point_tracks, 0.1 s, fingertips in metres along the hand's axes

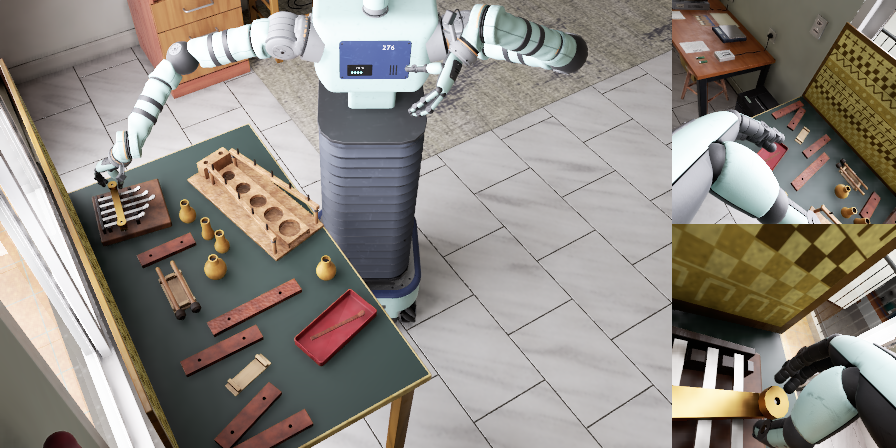R -655 -115 1980, 1 62 78, -96 -20 17, 37, tips 11 15 104, 18 65 105, 4 64 105. L 161 -286 1444, -85 19 49, -7 -96 25, 81, tips 13 10 103, 18 -89 104, 3 -89 105. Base. Camera 1535, -1 -62 -78
0: (99.5, 154.7, 1.886)
1: (119.8, 185.4, 1.975)
2: (102.1, 181.6, 1.985)
3 thumb: (0.011, 0.015, 0.104)
4 index: (0.018, 0.065, 0.105)
5 middle: (0.004, 0.064, 0.105)
10: (463.7, 71.9, 1.385)
11: (408.4, 67.3, 1.457)
12: (412.8, 110.4, 1.431)
13 thumb: (0.013, 0.010, 0.103)
14 index: (0.018, -0.089, 0.104)
15 middle: (0.003, -0.089, 0.105)
base: (0.000, 0.000, 0.000)

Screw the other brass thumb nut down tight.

0: (98.7, 153.0, 1.880)
1: (119.3, 183.9, 1.969)
2: (101.3, 180.2, 1.979)
3 thumb: (0.012, 0.014, 0.104)
4 index: (0.017, 0.065, 0.106)
5 middle: (0.004, 0.065, 0.105)
10: (463.6, 72.0, 1.385)
11: (408.3, 67.3, 1.457)
12: (412.7, 110.5, 1.431)
